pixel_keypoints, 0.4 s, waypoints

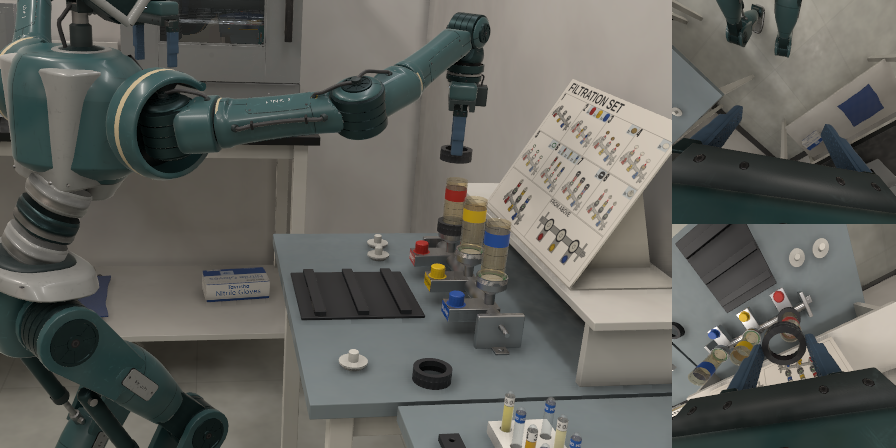R 226 -149 1540, -5 94 34, 12 -33 94, 58. L -389 -358 1771, -5 94 33, -72 -26 64, 110. Base. Camera 1391, 5 -94 -33

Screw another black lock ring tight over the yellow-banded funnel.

R645300444649409448626393442 L319165500 B500500500
